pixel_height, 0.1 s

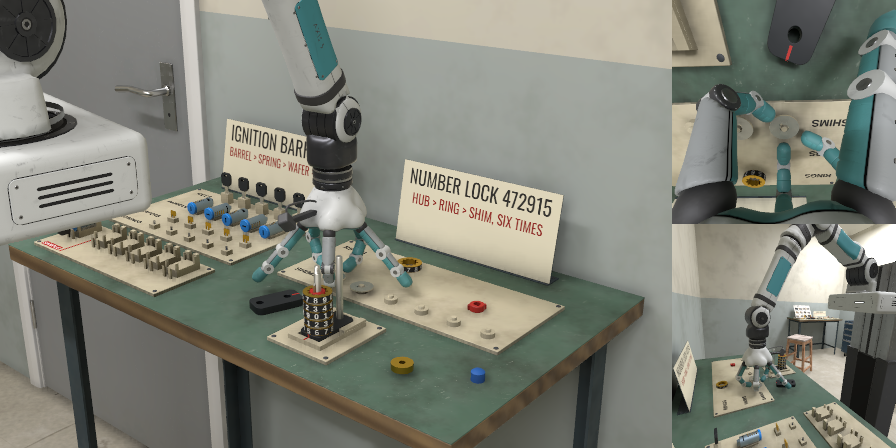R -11 584 1318, 0 100 0, 12 0 99, 43, tips 0 -29 133, 111 -36 131, 17 24 132, -17 23 133, -112 -36 129. Base. Camera 593, -1 35 94, 100 1 0

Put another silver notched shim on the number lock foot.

R334278004500500500500t500500500i501500498m500500500r500500500l501501501 B500500500
